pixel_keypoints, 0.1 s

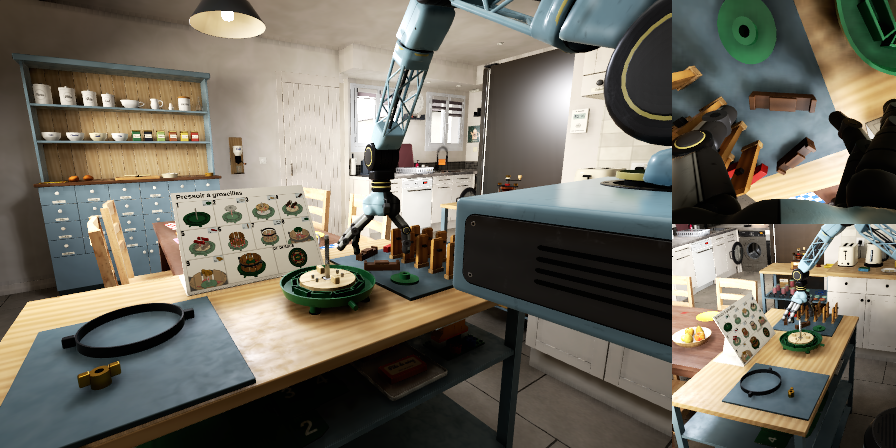R 140 73 1055, 2 98 19, -100 2 1, 129, tips 0 -77 176, 30 124 157, 0 75 178, -30 124 157. Camera 360, -2 -98 -19

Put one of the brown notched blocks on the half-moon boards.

R544479501568535501519536502t500500500i500499501m500500500r500499500
